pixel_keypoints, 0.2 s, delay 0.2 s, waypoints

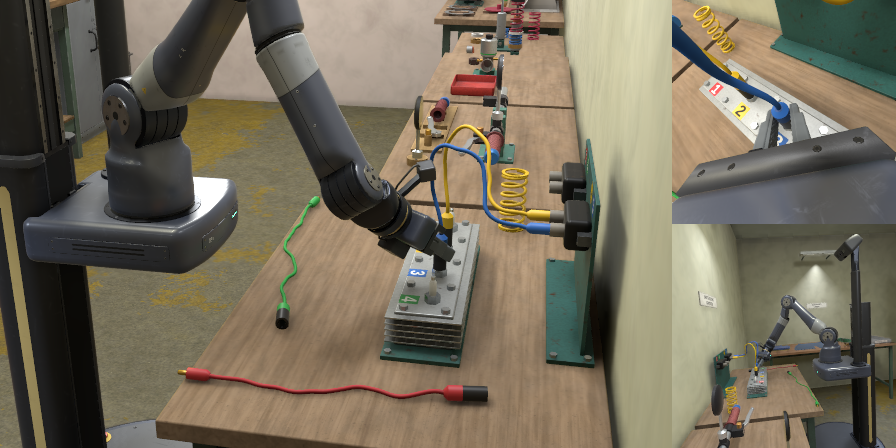R 161 40 1401, 62 40 67, 62 29 -73, 19. Base. Camera 659, 0 -93 -37

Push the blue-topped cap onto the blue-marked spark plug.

R558491500597534495606540505 B500500500
